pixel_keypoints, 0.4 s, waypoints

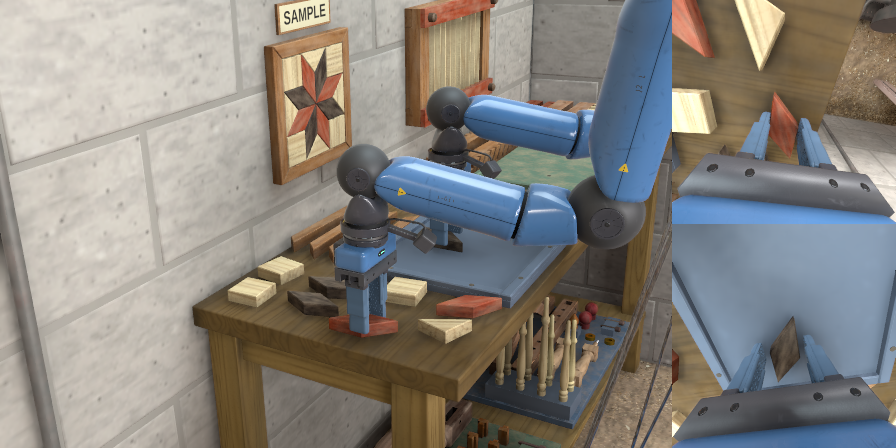R 199 14 1456, 4 93 36, -53 32 -79, 54. L 47 136 1191, 4 93 36, -53 33 -78, 39. Base. Camera 580, -4 -93 -36

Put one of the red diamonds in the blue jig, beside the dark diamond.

R612398500620484500604504500 L531493495523618496541597493 B500500500
